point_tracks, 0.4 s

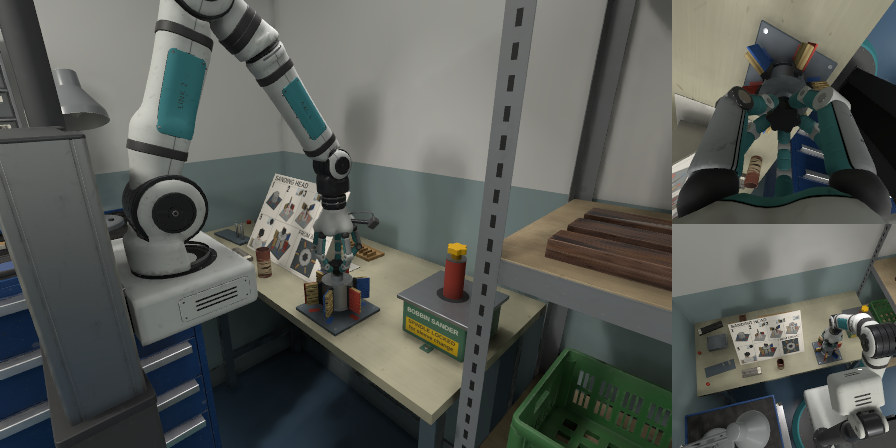R 2 99 902, 4 94 33, -97 11 -19, 33, tips 0 -24 146, 23 -9 146, 15 21 146, -14 20 146, -23 -8 146. Base. Camera 526, -2 -94 -33
0: (333.7, 217.2, 0.862)
1: (346.1, 260.9, 0.907)
2: (325.5, 263.8, 0.896)
3: (0.000, -0.024, 0.146)
4: (0.023, -0.009, 0.146)
5: (0.015, 0.021, 0.146)
6: (-0.014, 0.020, 0.146)
7: (-0.023, -0.008, 0.146)
base: (0.000, 0.000, 0.000)

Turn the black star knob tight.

0: (334.1, 216.9, 0.863)
1: (342.3, 263.9, 0.891)
2: (329.5, 260.7, 0.911)
3: (0.000, -0.004, 0.134)
4: (-0.003, 0.002, 0.129)
5: (-0.002, -0.002, 0.128)
6: (0.003, -0.004, 0.128)
7: (0.003, 0.001, 0.129)
